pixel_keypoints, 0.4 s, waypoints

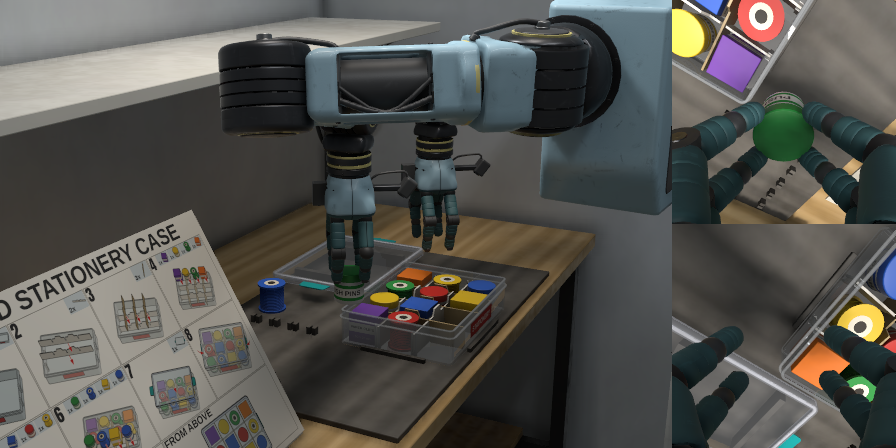R 159 19 1523, 1 96 29, 15 28 -95, 54, tips 19 -35 131, 19 35 131, -19 35 131, -19 -35 131. L 18 60 1273, 0 95 30, 9 30 -95, 24, tips 19 20 131, 19 -21 131, -19 -20 131, -19 19 131. Base. Camera 580, -1 -95 -30

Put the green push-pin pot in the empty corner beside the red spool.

R577394551563486549590503553t500499500i500502500m500502500r500498500 L569438503566569508569558497t500495499i500509497m500509497r500491497 B500500500
